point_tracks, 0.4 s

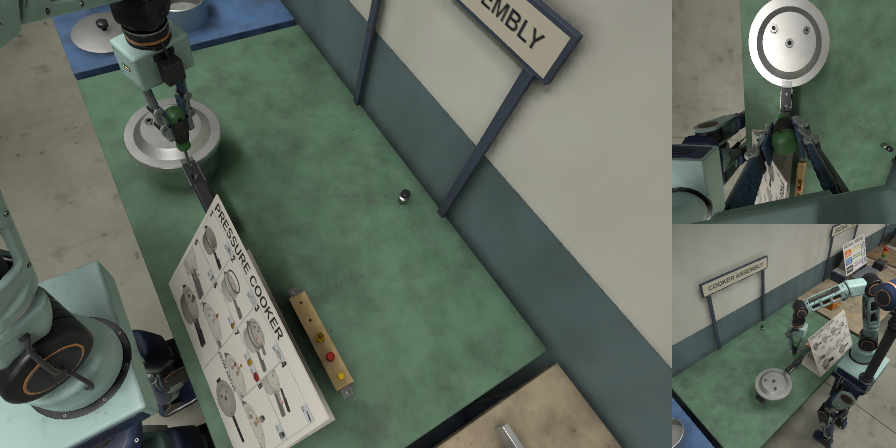R -293 -184 763, -11 50 86, 67 -60 43, 30. Base. Camera 1767, 10 -49 -86
0: (158.7, 69.5, 0.660)
1: (163.9, 129.7, 0.752)
2: (186.8, 116.0, 0.774)
base: (0.000, 0.000, 0.000)

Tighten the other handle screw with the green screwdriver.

0: (157.8, 69.7, 0.658)
1: (174.7, 131.4, 0.752)
2: (174.7, 114.6, 0.771)
